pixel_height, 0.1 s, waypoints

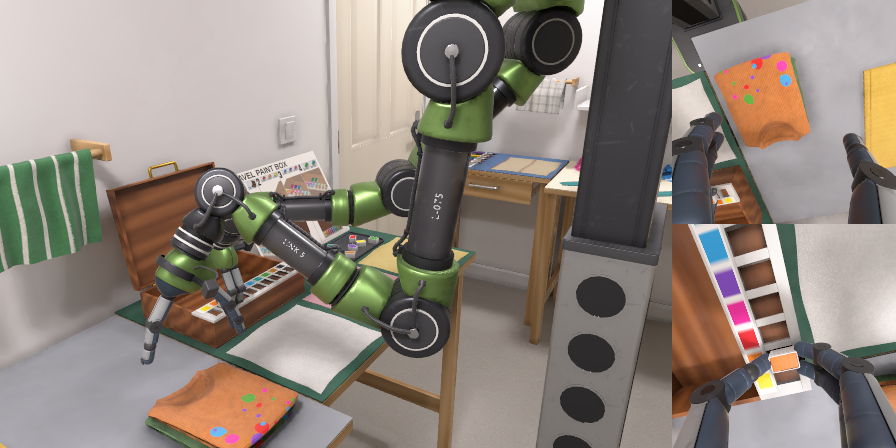R -260 554 1037, 1 100 -1, 74 -1 -68, 23, tips 0 -21 144, 12 19 145, -12 20 145. L -233 448 715, 0 100 0, -80 0 -60, 126, tips 0 75 145, 12 -74 147, -12 -74 147. Base. Camera 640, -1 34 94, 100 2 0

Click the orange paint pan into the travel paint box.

R223300086499500500486t500518494i500482493m500485495 L193337192500500500500 B500500500
